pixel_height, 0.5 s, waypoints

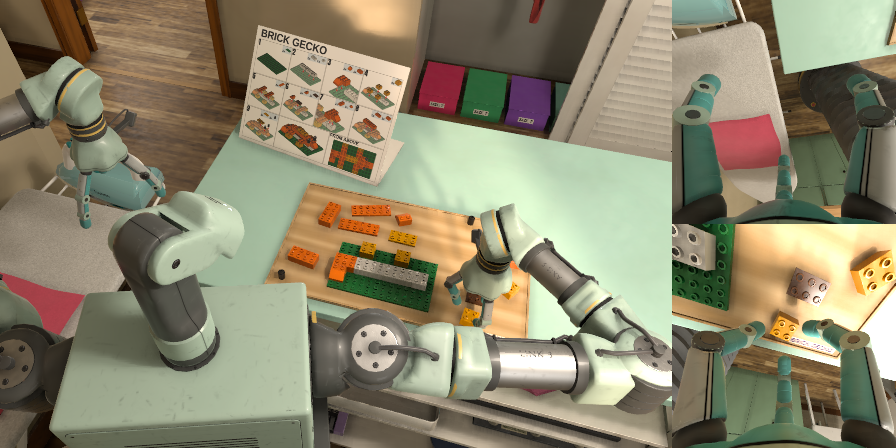R 290 909 563, 0 100 0, 89 0 -46, 49, tips 0 -33 146, 29 16 147, -28 17 147. L -409 734 701, 0 100 0, 100 0 7, 142, tips 0 82 147, 71 -41 147, -71 -41 147. Base. Camera 970, 1 76 65, 100 -2 0

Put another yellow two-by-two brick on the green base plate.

R474308056500496500498t500500500i499500500m501499500 L115192235500500500500 B500500500
